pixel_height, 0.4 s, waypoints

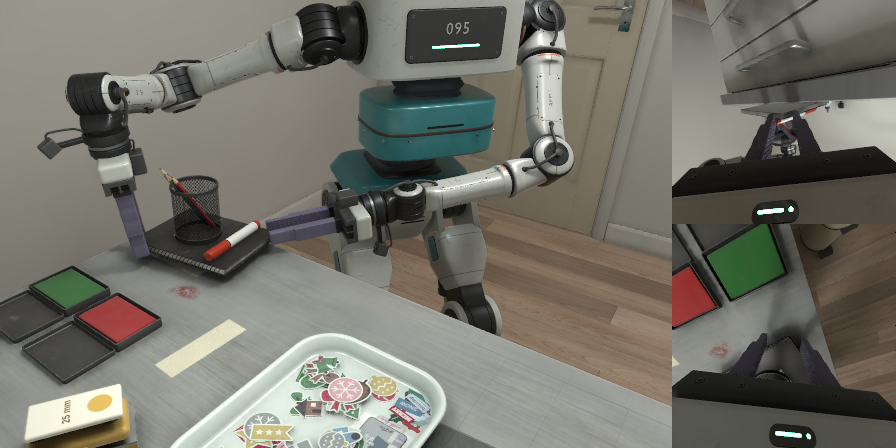R -342 464 831, 8 100 4, -37 -1 93, 62. L -111 470 876, -96 11 -26, 26 0 -97, 32. Camera 501, 0 46 89, 100 0 0

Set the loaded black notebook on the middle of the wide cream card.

R145249015501500495498 L266236015500503502498
